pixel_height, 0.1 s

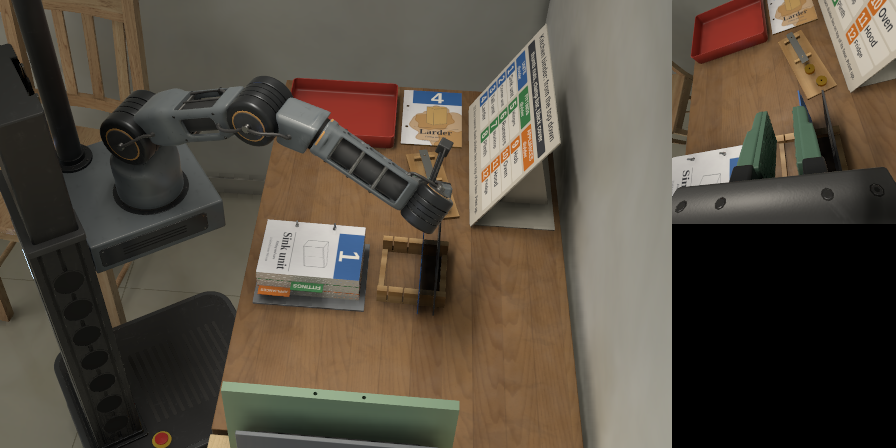R 171 1228 1267, 5 54 84, 98 11 -13, 19. Base. Camera 1464, 0 73 69, 100 0 0

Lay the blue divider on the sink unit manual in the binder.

R423212217480499493500 B500500500
